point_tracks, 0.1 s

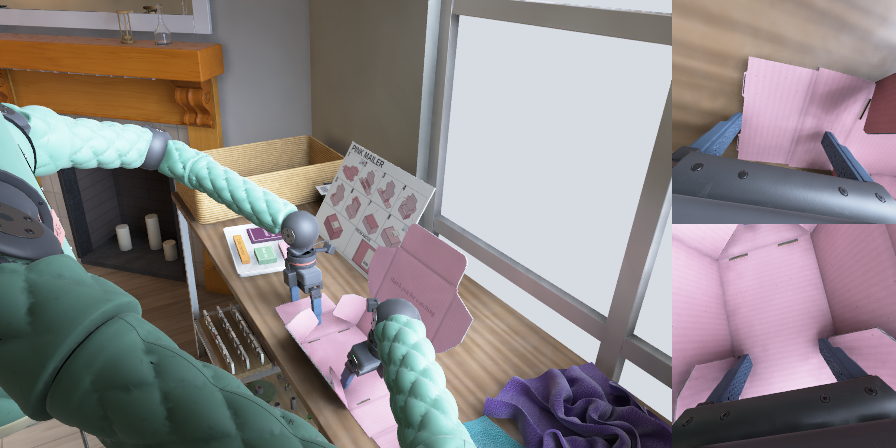R 63 308 1125, -21 64 74, 88 -22 43, 92. L -74 205 1330, 4 92 38, 48 32 -82, 109. Base. Camera 796, 0 -89 -45
0: (381.7, 345.3, 1.036)
1: (342.0, 382.1, 1.101)
2: (388.6, 363.9, 1.149)
10: (301.6, 263.3, 1.284)
11: (316.7, 319.8, 1.277)
12: (293.5, 296.3, 1.383)
base: (0.000, 0.000, 0.000)

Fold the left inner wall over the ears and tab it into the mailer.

0: (380.8, 350.8, 1.044)
1: (341.5, 387.3, 1.109)
2: (387.6, 368.8, 1.158)
10: (299.3, 256.4, 1.290)
11: (316.6, 312.1, 1.269)
12: (294.1, 294.5, 1.378)
